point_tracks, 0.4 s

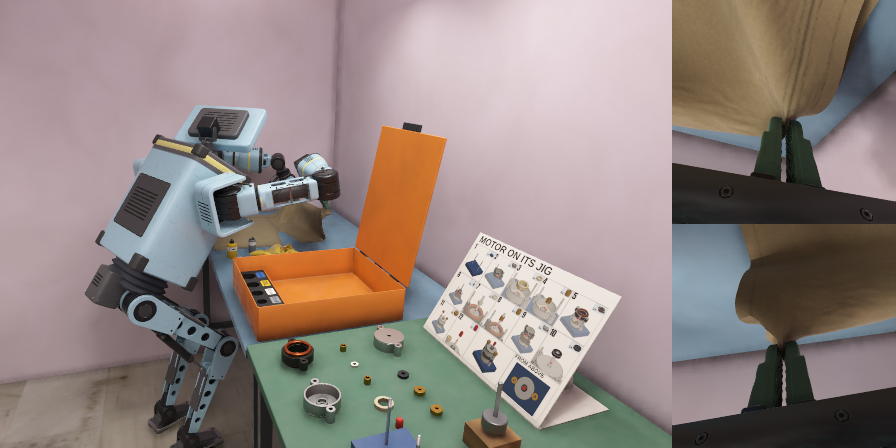R -42 -78 2025, 41 78 46, -46 -26 85, 6. L -210 -133 2379, 34 82 47, -49 -27 83, 6. Base. Camera 642, 5 -96 -28
0: (313.1, 181.8, 1.969)
1: (326.5, 205.5, 2.014)
2: (323.9, 204.2, 2.035)
10: (284.1, 176.3, 2.323)
11: (292.4, 196.2, 2.390)
12: (294.5, 197.3, 2.368)
base: (0.000, 0.000, 0.000)

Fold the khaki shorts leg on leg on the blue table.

0: (306.7, 180.3, 1.957)
1: (321.1, 203.8, 2.002)
2: (318.4, 202.4, 2.025)
10: (282.8, 175.7, 2.319)
11: (291.0, 195.6, 2.386)
12: (293.2, 196.8, 2.364)
